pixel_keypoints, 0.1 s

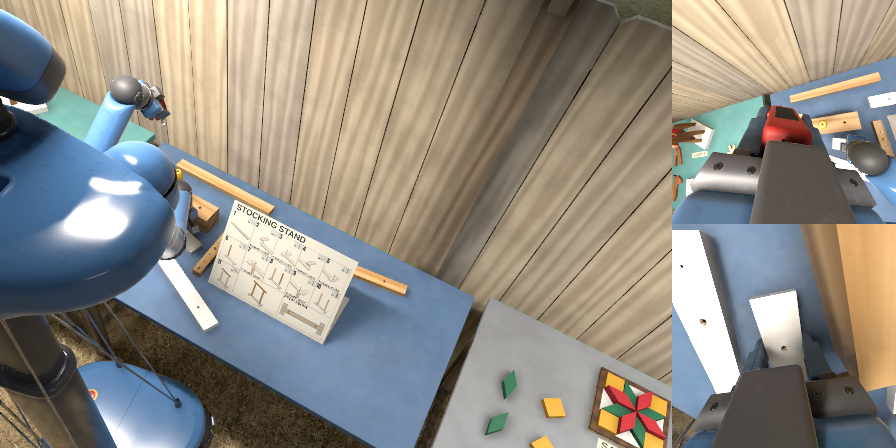R -510 42 1848, -15 62 77, 66 -52 55, 48. L -515 -343 1606, 5 -3 100, 54 84 0, 46. Base. Camera 1544, 15 -62 -77

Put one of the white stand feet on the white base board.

R346480494341521496354507493 L307312499329336499319311499 B500500500
